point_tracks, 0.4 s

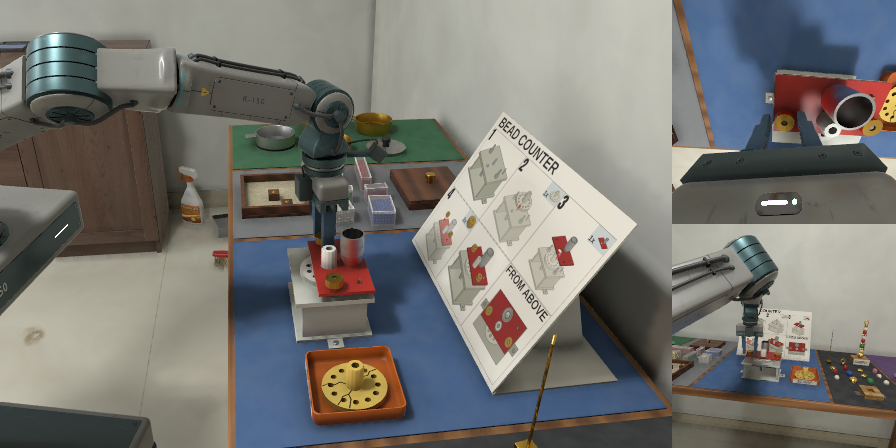R -21 20 1049, -2 87 48, 31 47 -83, 37. Camera 636, 2 -87 -49
0: (323.3, 169.4, 0.990)
1: (317.8, 227.1, 1.072)
2: (327.8, 243.6, 1.025)

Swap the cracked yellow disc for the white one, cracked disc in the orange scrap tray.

0: (323.7, 169.6, 0.990)
1: (319.8, 230.3, 1.063)
2: (325.9, 240.5, 1.033)
